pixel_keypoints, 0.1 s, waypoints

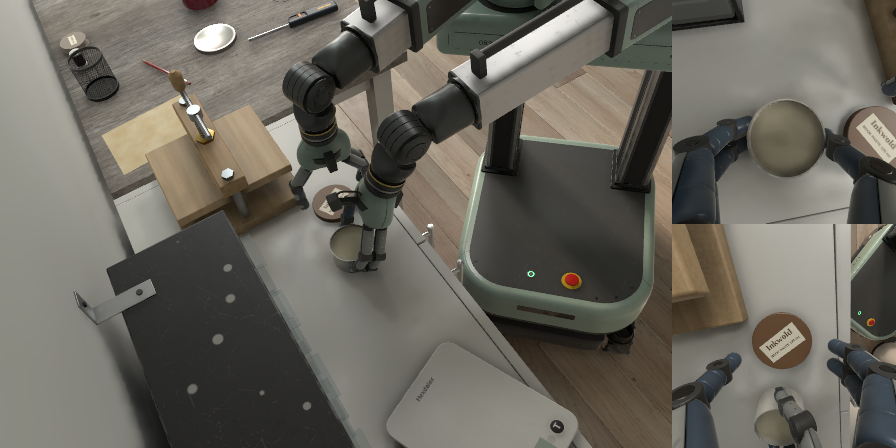R -5 -59 1104, 14 57 81, 92 -37 10, 95, tips 0 -56 145, 12 56 146, -12 56 146. L 29 37 1050, -27 65 71, -28 -76 59, 69, tips 0 46 146, 12 -39 147, -12 -40 146. Camera 902, -14 -57 -81

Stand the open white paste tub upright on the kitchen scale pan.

R486381500468466500525433500t500499500i500500500m500500500 L539459500510507495523557504t500471494i500520496m500521496
